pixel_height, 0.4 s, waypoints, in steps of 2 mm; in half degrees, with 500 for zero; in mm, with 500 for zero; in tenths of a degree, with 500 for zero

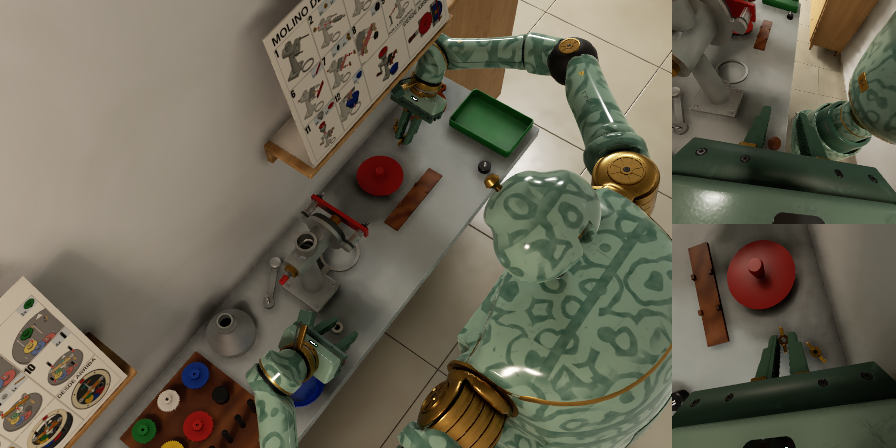R 56 1490 1019, -33 86 -38, -76 0 65, 13. L -82 1382 518, 50 61 62, 78 0 -63, 37. Base. Camera 2315, -6 88 47, 100 7 0

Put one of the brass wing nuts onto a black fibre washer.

R402133431489511504487 L341330467 B500500500
